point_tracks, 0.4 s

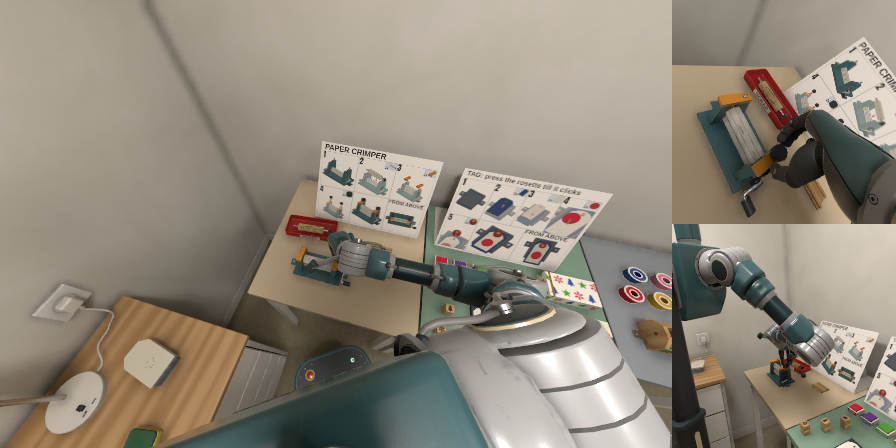R 3 103 734, 1 54 84, -28 -81 52, 34, tips 15 22 124, 24 71 126, 7 71 125, -10 40 64, -22 40 58. Base. Head -17 57. Camera 779, 0 -54 -84
0: (335.5, 236.5, 0.633)
1: (338.2, 261.7, 0.720)
2: (333.6, 247.2, 0.748)
3: (0.015, 0.022, 0.124)
4: (0.024, 0.071, 0.126)
5: (0.007, 0.071, 0.125)
6: (-0.010, 0.040, 0.064)
7: (-0.022, 0.040, 0.058)
base: (0.000, 0.000, 0.000)
head: (-0.294, 1.000)

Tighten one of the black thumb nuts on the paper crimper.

0: (335.6, 236.7, 0.632)
1: (343.1, 258.2, 0.726)
2: (328.5, 251.2, 0.740)
3: (0.015, 0.023, 0.124)
6: (-0.010, 0.040, 0.066)
7: (-0.021, 0.039, 0.060)
